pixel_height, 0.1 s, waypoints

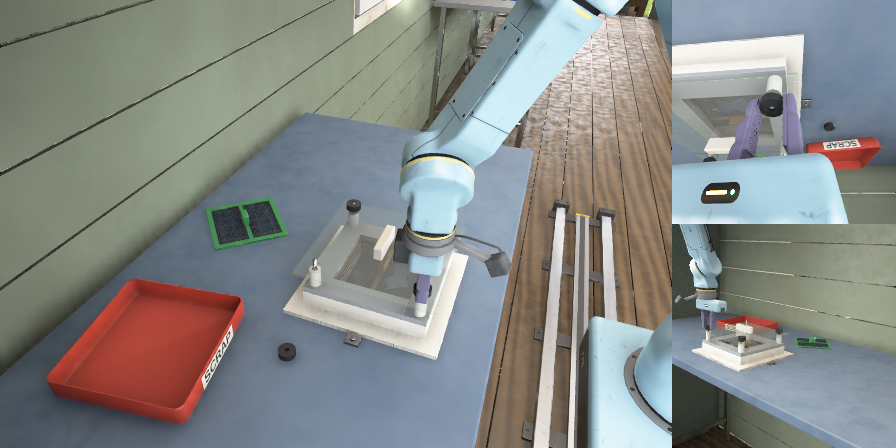R 121 487 516, 1 100 0, -25 0 -97, 25. Base. Camera 585, 0 58 81, 100 0 0

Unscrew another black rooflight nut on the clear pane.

R425291098499441501475 B500500500
